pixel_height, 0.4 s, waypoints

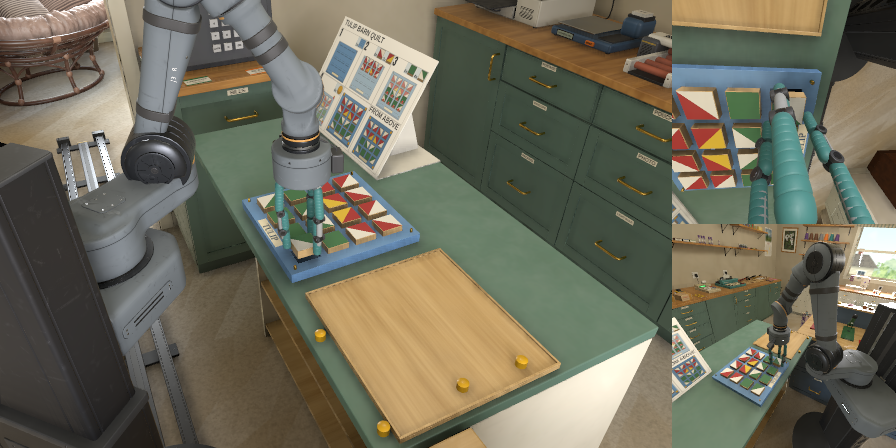R -60 618 810, 0 100 0, -30 0 -95, 54. Base. Camera 671, 0 58 81, 100 0 0

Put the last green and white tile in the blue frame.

R304242041500499500490 B500500500
